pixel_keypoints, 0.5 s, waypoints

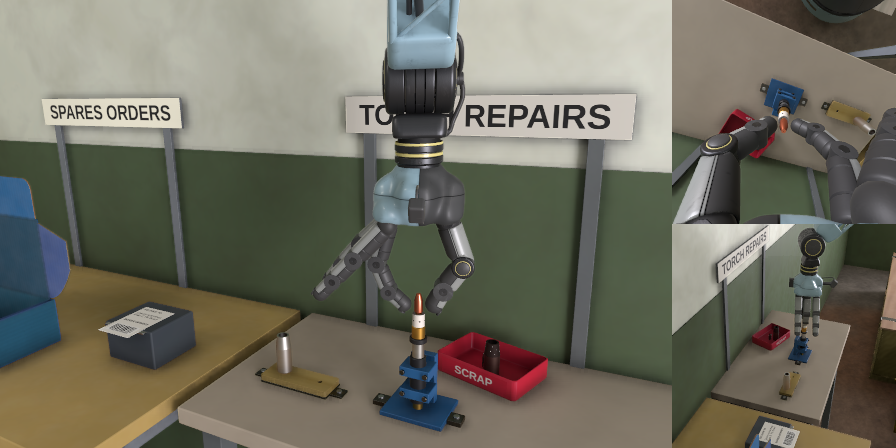R 109 95 753, 3 97 25, -98 -2 22, 17, tips 0 -21 176, 30 125 157, 0 19 178, -30 124 157. Camera 456, -3 -97 -25

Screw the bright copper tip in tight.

R581474501588602516574609486t500507500i500499501m500493500r500499501
